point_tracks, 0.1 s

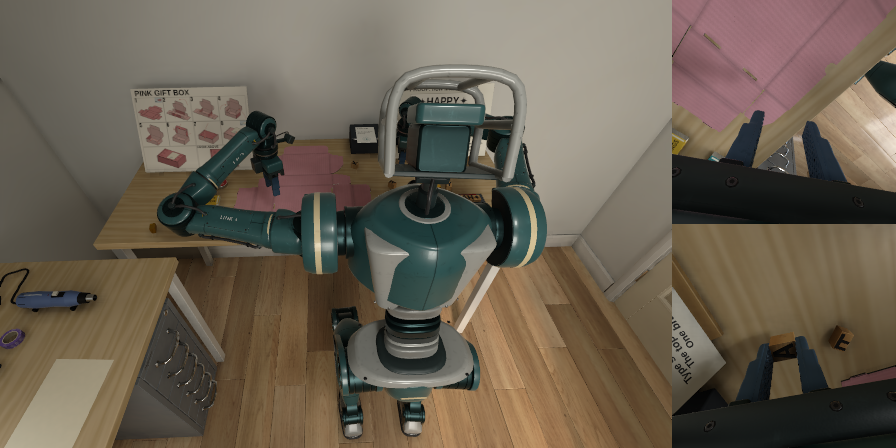R 241 -231 1229, 0 68 73, -12 73 -67, 25. L -193 -112 1018, 0 69 72, 53 61 -59, 42. Base. Camera 801, -1 -69 -72
0: (405.6, 131.6, 1.140)
1: (400.4, 156.6, 1.244)
2: (400.5, 164.0, 1.213)
10: (265.6, 152.9, 0.932)
11: (275.9, 191.8, 1.000)
12: (267.4, 180.7, 1.037)
base: (0.000, 0.000, 0.000)

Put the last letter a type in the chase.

0: (417.1, 134.8, 1.102)
1: (410.7, 161.0, 1.203)
2: (411.3, 167.7, 1.177)
10: (265.6, 152.9, 0.932)
11: (276.0, 191.8, 1.000)
12: (267.4, 180.7, 1.036)
